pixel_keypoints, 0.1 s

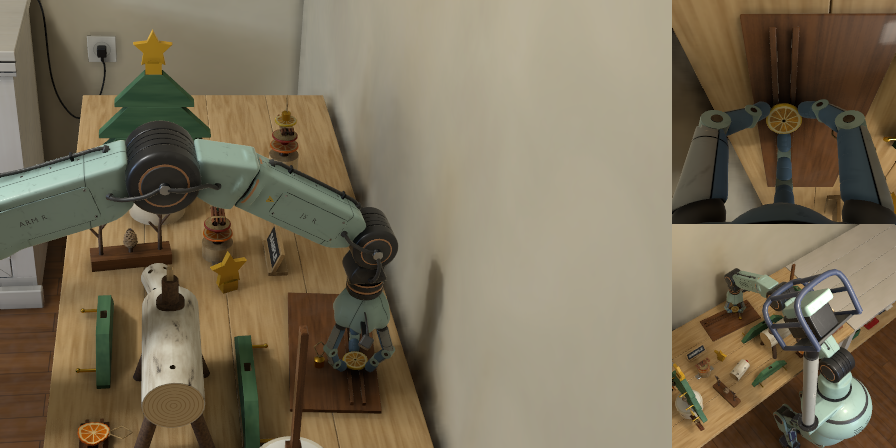R 33 227 1645, -8 82 57, -89 -32 33, 38, tips 0 -27 146, 24 13 146, -24 14 146. Base. Camera 1147, 8 -82 -57

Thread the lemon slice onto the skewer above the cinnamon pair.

R525596493530686494507673492t500506498i494497498m506496498 B500500500
